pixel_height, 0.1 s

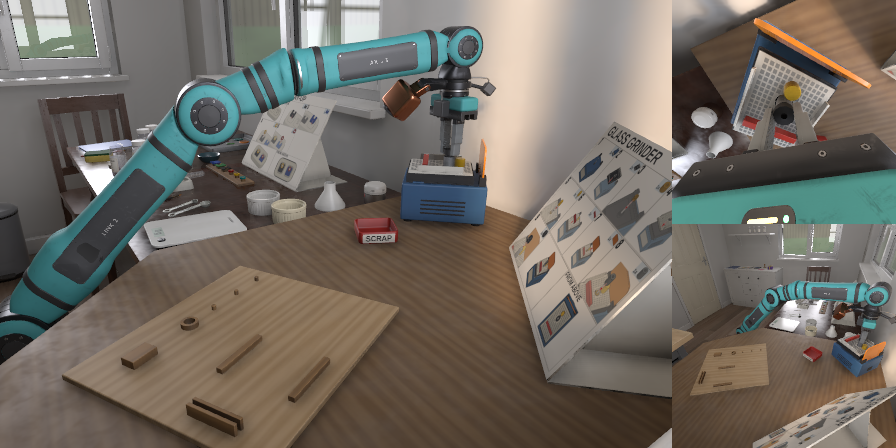R 265 252 1131, 0 100 0, 46 0 -89, 26. Base. Camera 414, 0 36 93, 100 0 0

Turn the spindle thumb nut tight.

R449148162500501500474 B500500500
